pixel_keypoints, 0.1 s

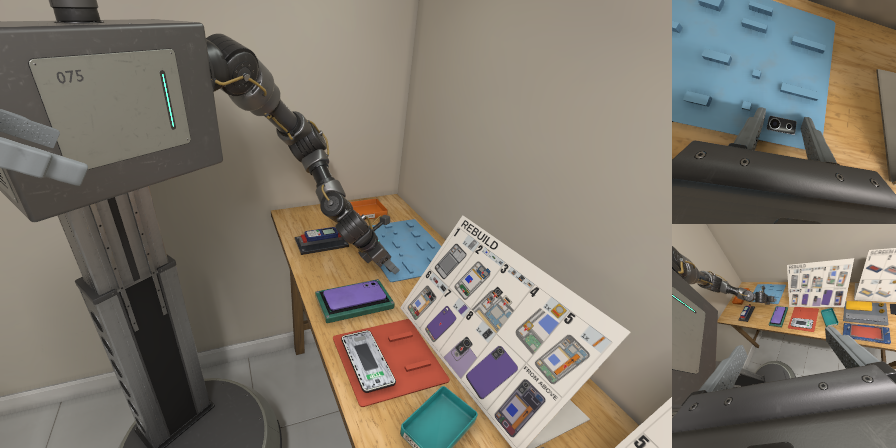R -276 -71 368, 59 22 78, 67 41 -62, 110. L 170 126 1172, 60 56 57, 32 48 -81, 51. Base. Camera 719, 2 -86 -51

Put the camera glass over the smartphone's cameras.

R091300500 L532528500557567504548551497 B500500500
